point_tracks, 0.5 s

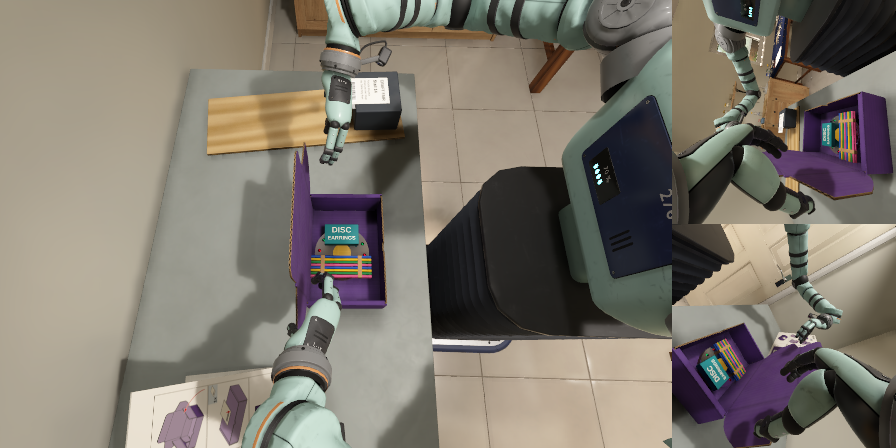R -13 -142 588, -29 52 80, 3 84 -54, 61, tips 12 3 105, 18 76 106, 3 76 105. L -42 120 489, -37 -6 93, -54 83 -16, 61, tips 13 -2 105, 18 -76 105, 4 -76 105. Base. Camera 1533, 0 -33 -94
0: (349.5, 84.1, 0.492)
1: (326.9, 126.5, 0.610)
2: (327.8, 159.3, 0.567)
3: (0.012, 0.003, 0.105)
4: (0.018, 0.076, 0.106)
5: (0.003, 0.076, 0.105)
10: (336.5, 334.9, 0.377)
11: (290.5, 329.3, 0.482)
12: (321.1, 281.1, 0.495)
13: (0.013, -0.002, 0.105)
14: (0.018, -0.076, 0.105)
15: (0.004, -0.076, 0.105)
base: (0.000, 0.000, 0.000)

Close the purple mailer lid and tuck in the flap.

0: (339.1, 79.9, 0.498)
1: (302.0, 127.8, 0.597)
2: (324.2, 158.8, 0.564)
3: (0.012, 0.002, 0.105)
5: (0.003, 0.076, 0.106)
10: (336.6, 335.0, 0.377)
11: (290.6, 329.3, 0.482)
12: (321.2, 281.2, 0.495)
14: (0.018, -0.075, 0.105)
